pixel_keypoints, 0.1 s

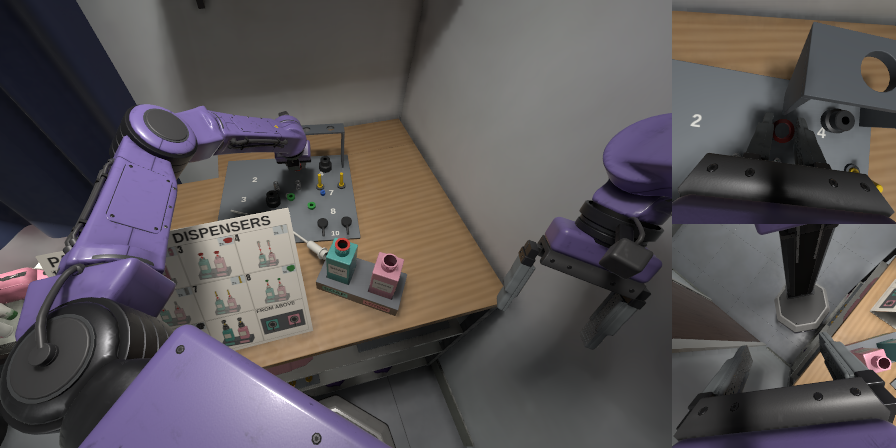R 274 119 394, -22 86 46, -89 -37 27, 94. L -121 -187 928, -3 11 99, 100 -6 4, 30. Base. Head 28 54. Camera 701, 0 -59 -81

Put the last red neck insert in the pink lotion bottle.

R766521499 L469384429474405440461409434 B500500500
